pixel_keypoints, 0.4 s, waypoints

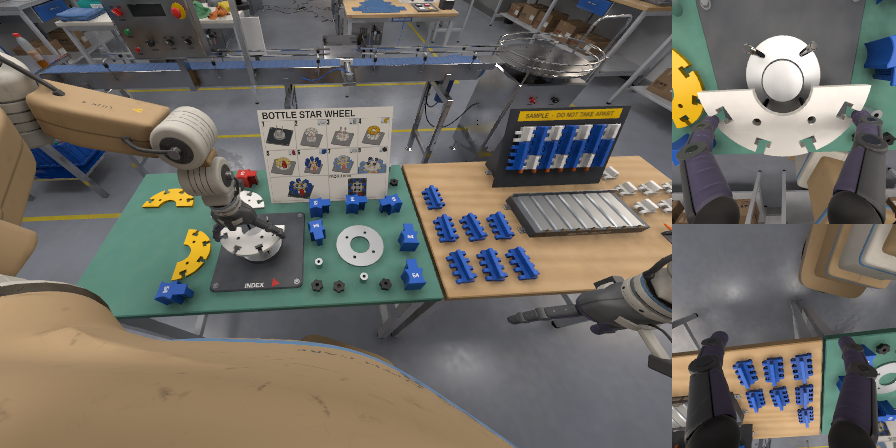R 413 187 418, 0 58 81, -99 -9 7, 126, tips 0 -74 146, 0 74 147. L -228 36 596, -1 51 86, 100 -5 3, 126, tips 0 85 140, 0 -84 140. Base. Head 17 54. Camera 621, 0 -58 -81

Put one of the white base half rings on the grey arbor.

R786621500i500500500 L396483499t500490505i500516506 B500500500
